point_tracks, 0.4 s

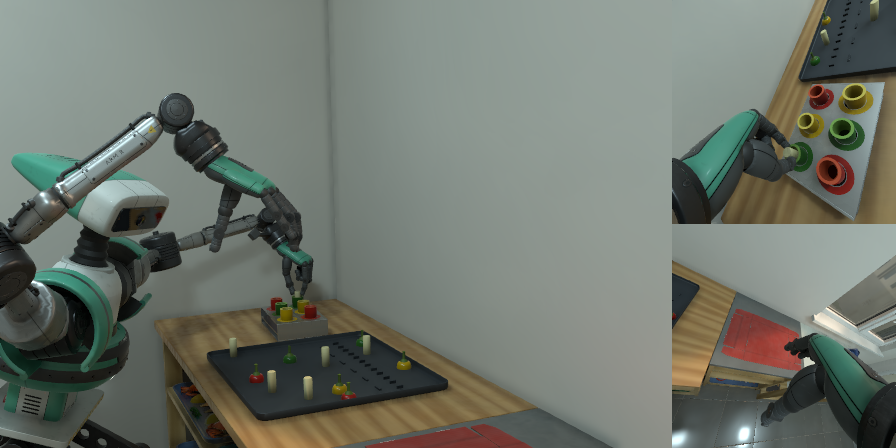R -122 29 1208, 3 99 13, 100 -3 3, 96, tips 15 -12 123, 21 106 124, 4 106 125, -13 107 122, -28 104 102. L -106 186 2266, 3 99 13, -92 -3 39, 6, tips 16 -31 125, 16 -61 126, 6 -44 68, -10 -41 60, -22 -40 55. Base. Camera 579, -3 -99 -13
0: (250.0, 162.0, 1.192)
1: (214.7, 243.6, 1.207)
2: (292.3, 240.8, 1.210)
3: (0.015, -0.012, 0.123)
4: (0.021, 0.106, 0.124)
5: (0.004, 0.106, 0.125)
6: (-0.013, 0.107, 0.122)
7: (-0.028, 0.104, 0.102)
10: (295.6, 247.0, 2.250)
11: (292.9, 288.9, 2.271)
12: (301.4, 289.5, 2.261)
13: (0.016, -0.031, 0.125)
14: (0.016, -0.061, 0.126)
15: (0.006, -0.044, 0.068)
16: (-0.010, -0.041, 0.060)
17: (-0.022, -0.040, 0.055)
base: (0.000, 0.000, 0.000)

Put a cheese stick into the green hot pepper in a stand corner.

0: (250.0, 162.2, 1.192)
1: (214.8, 243.7, 1.206)
2: (292.4, 241.0, 1.209)
10: (295.8, 247.7, 2.250)
11: (292.3, 289.5, 2.272)
12: (302.5, 290.2, 2.260)
13: (0.016, -0.026, 0.125)
14: (0.015, -0.066, 0.126)
15: (0.006, -0.044, 0.069)
16: (-0.010, -0.041, 0.061)
17: (-0.021, -0.040, 0.055)
